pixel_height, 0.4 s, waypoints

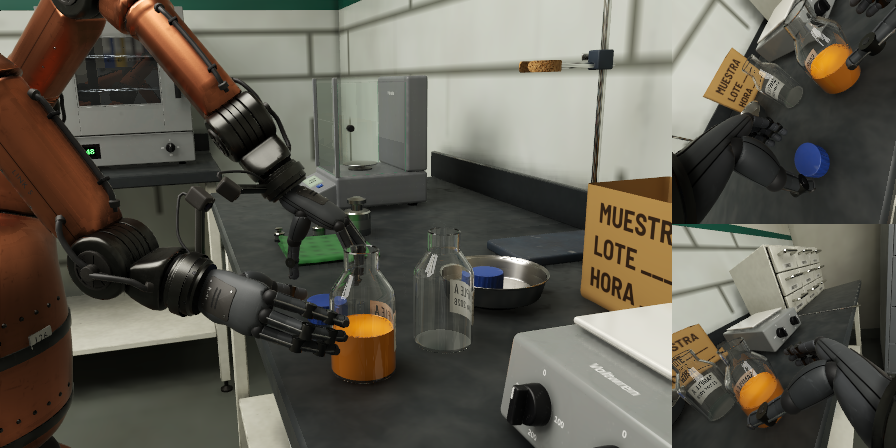R -26 229 578, 85 35 40, 43 0 -90, 81, tips 13 -11 103, 18 89 104, 3 90 105, -11 90 102. L -23 245 747, 0 100 1, -98 0 22, 67, tips 13 0 104, 18 -79 105, 4 -79 105, -10 -79 102. Camera 310, -1 24 97, 100 3 0

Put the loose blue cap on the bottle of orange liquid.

R358315064t500500500i500500500m500501500r500501500 L324304020500500500501t500500500i500500500r500500500
